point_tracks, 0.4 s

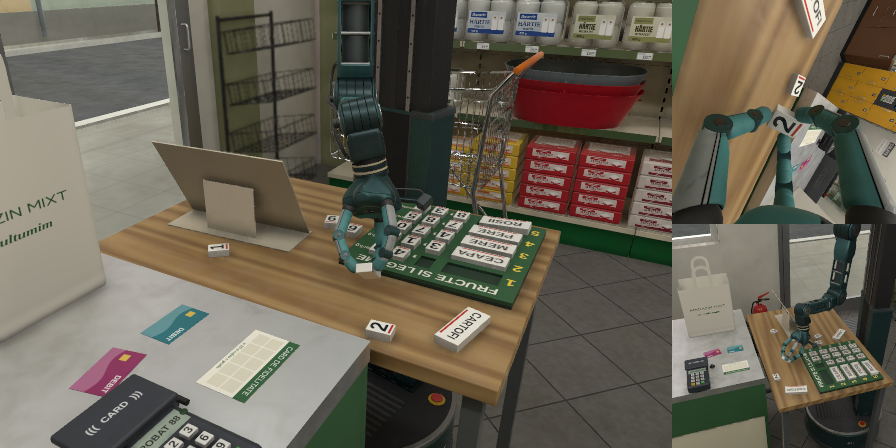R 53 65 882, -7 93 -35, -41 -35 -84, 32, tips 0 -26 153, 21 12 152, -20 12 153. Base. Camera 500, 0 -91 -42
0: (371.3, 195.3, 0.924)
1: (373.6, 267.9, 0.904)
2: (361.9, 258.7, 0.860)
3: (0.000, -0.026, 0.153)
4: (0.021, 0.012, 0.152)
5: (-0.020, 0.012, 0.153)
base: (0.000, 0.000, 0.000)

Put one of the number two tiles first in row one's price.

0: (371.2, 190.8, 0.952)
1: (382.6, 258.9, 0.925)
2: (389.3, 250.9, 0.891)
4: (0.017, 0.010, 0.151)
5: (-0.016, 0.009, 0.152)
